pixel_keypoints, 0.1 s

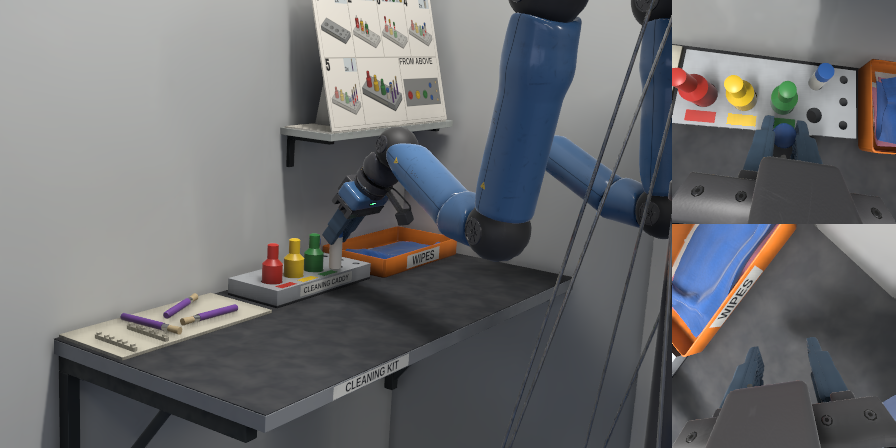R 309 13 2033, -37 82 44, 91 22 36, 50. L 1 19 1854, -48 69 54, 65 -12 75, 23. Base. Camera 517, 5 -98 -21

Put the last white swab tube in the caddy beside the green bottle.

L538444517510509512503511521 B500500500
